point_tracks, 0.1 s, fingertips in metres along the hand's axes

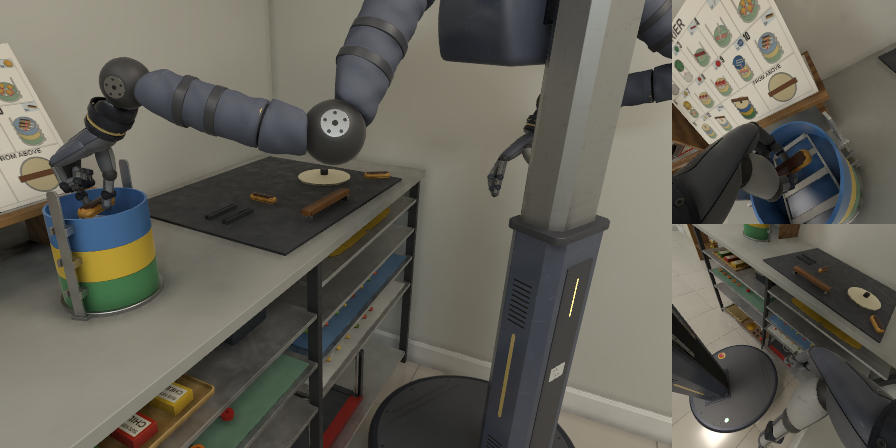R 456 -89 1186, 15 99 3, -97 14 19, 96, tips 15 -12 123, 21 106 124, 4 106 125, -13 107 122, -28 104 102. L -405 -38 806, 1 92 39, 98 7 -17, 10, tips 15 -29 125, 15 -64 125, 6 -44 67, -10 -41 59, -22 -40 54. Base. Camera 1253, 0 -92 -39
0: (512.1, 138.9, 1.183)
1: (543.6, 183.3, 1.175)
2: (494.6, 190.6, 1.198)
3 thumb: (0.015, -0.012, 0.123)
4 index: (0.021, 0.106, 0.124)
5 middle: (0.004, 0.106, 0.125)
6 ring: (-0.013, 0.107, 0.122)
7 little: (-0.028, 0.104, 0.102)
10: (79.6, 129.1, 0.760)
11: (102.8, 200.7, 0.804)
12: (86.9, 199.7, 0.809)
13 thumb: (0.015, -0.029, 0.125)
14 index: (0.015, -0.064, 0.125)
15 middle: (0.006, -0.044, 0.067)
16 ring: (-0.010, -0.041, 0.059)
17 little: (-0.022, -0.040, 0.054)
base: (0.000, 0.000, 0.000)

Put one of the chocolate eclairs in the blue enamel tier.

0: (512.3, 138.9, 1.183)
1: (543.8, 183.3, 1.175)
2: (494.8, 190.6, 1.198)
10: (81.4, 135.3, 0.764)
11: (101.1, 206.2, 0.808)
12: (90.5, 205.5, 0.812)
13 thumb: (0.016, -0.035, 0.124)
14 index: (0.016, -0.059, 0.124)
16 ring: (-0.011, -0.042, 0.059)
17 little: (-0.021, -0.040, 0.054)
